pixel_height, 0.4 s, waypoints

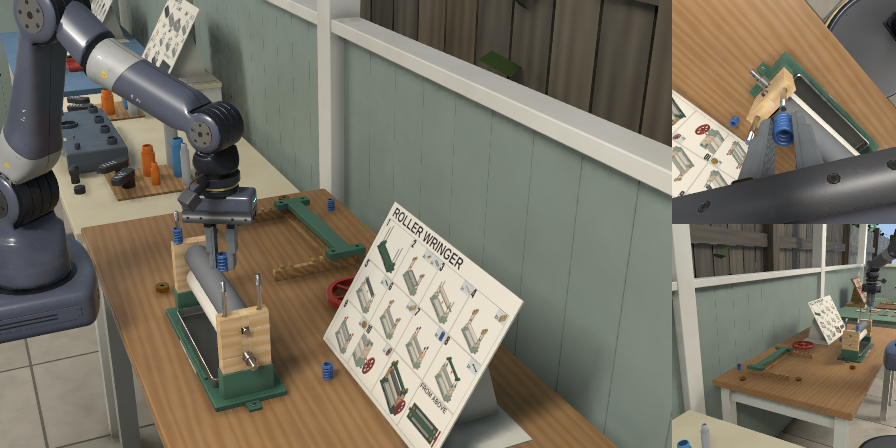R -187 631 1283, 0 100 -1, -99 0 11, 18. Base. Camera 898, 0 41 91, 100 1 0

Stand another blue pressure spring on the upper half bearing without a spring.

R222277237499500500482 B500500500
